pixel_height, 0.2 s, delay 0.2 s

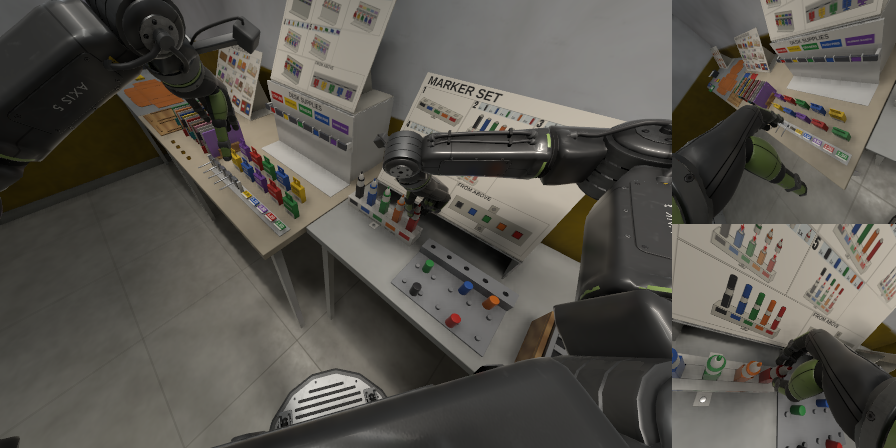R 210 415 405, 0 100 0, 93 0 38, 18, tips 15 30 124, 23 63 125, 6 63 125, -10 42 56, -22 42 51. L -211 225 420, 0 100 0, 21 0 -98, 96, tips 15 12 123, 21 -106 124, 4 -106 125, -13 -107 122, -28 -104 102. Base. Camera 524, 0 76 66, 100 0 0

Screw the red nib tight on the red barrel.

R416210109500409500509t501496500i500505500m500505500r500498506l501497506 L229137300500500500500 B500500500
